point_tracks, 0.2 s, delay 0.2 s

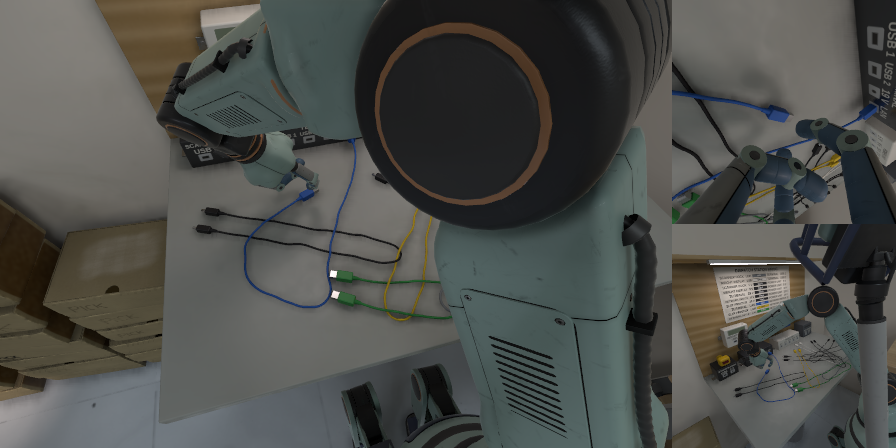R -70 -79 612, 37 24 90, 69 -72 -9, 32, tips 0 28 102, 19 11 147, -19 11 147. Base. Head -15 56. Camera 1371, 0 -56 -83
0: (261.2, 153.8, 0.505)
1: (288.6, 191.3, 0.615)
2: (307.4, 171.0, 0.610)
3: (0.000, 0.028, 0.102)
4: (0.019, 0.011, 0.147)
5: (-0.019, 0.011, 0.147)
base: (0.000, 0.000, 0.000)
head: (-0.259, 0.976)

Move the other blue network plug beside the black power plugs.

0: (262.1, 162.1, 0.522)
1: (288.7, 197.7, 0.632)
2: (307.2, 178.3, 0.627)
